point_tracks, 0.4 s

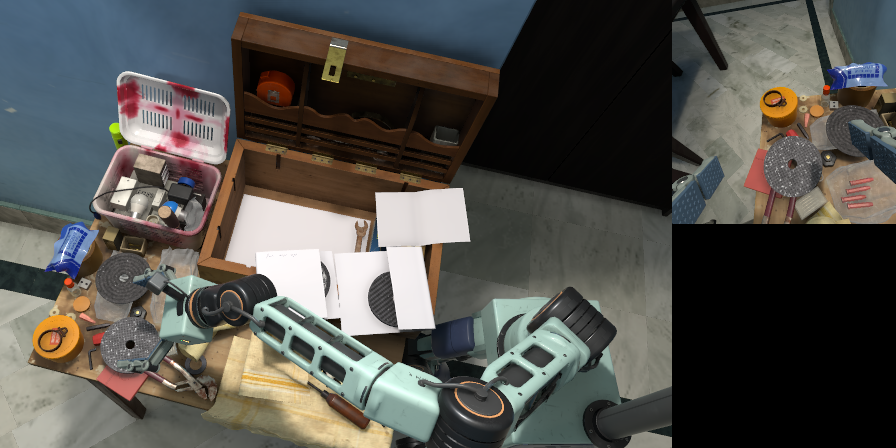R -351 169 1058, -79 21 57, 5 -91 40, 134. Camera 1240, 11 -44 -89
0: (175.8, 312.4, 0.989)
1: (122.6, 366.2, 1.027)
2: (139.0, 278.8, 1.089)

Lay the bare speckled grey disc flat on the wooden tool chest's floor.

0: (167.1, 315.1, 1.013)
1: (115.4, 368.3, 1.049)
2: (130.8, 282.6, 1.111)
